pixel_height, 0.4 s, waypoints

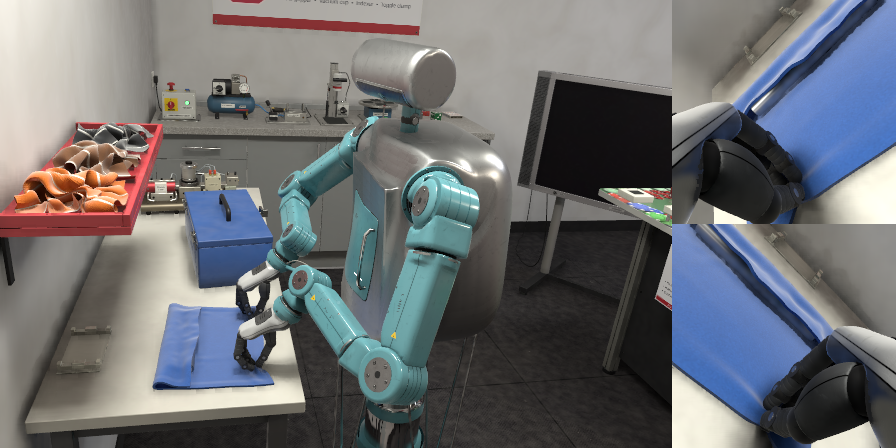R -158 751 1248, -2 100 0, -98 -2 -19, 0, tips 15 37 125, 21 51 126, 4 51 126. L -125 753 1051, -2 100 -1, 98 2 19, 0, tips 15 -40 122, 21 -54 124, 4 -56 124. Base. Camera 768, 2 37 93, 100 -6 0

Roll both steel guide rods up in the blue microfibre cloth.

R251312019499500499501t502523491i498484494m500493496 L254360018500501500501t502486495i499508497m500504499 B501500500
